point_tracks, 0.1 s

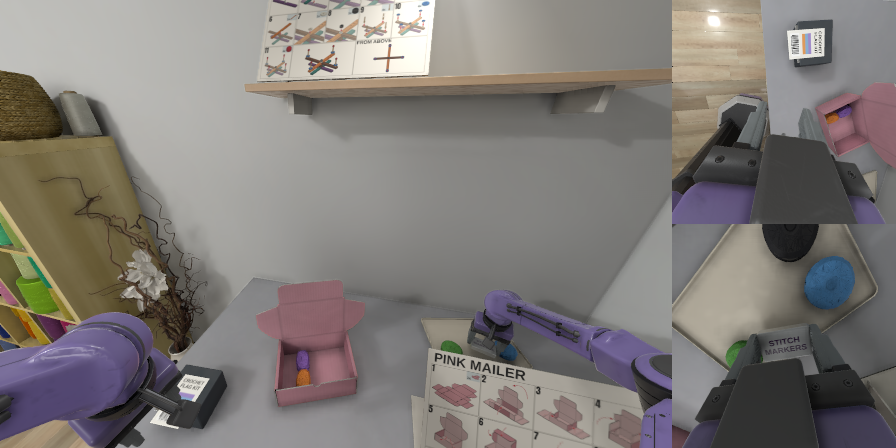R 489 398 743, 9 83 55, 86 22 -47, 69. L -291 303 357, -20 77 60, 43 -48 76, 47. Base. Camera 1538, 0 -90 -43
0: (493.5, 321.9, 0.676)
1: (467.3, 336.8, 0.764)
2: (498.7, 349.4, 0.722)
10: (125.4, 388.3, 0.285)
11: (173.5, 390.8, 0.383)
12: (128.8, 438.9, 0.332)
base: (0.000, 0.000, 0.000)

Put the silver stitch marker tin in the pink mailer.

0: (490.5, 320.4, 0.675)
1: (465.5, 335.8, 0.762)
2: (494.7, 347.4, 0.723)
10: (125.0, 388.6, 0.285)
11: (173.2, 391.0, 0.383)
12: (128.5, 439.1, 0.331)
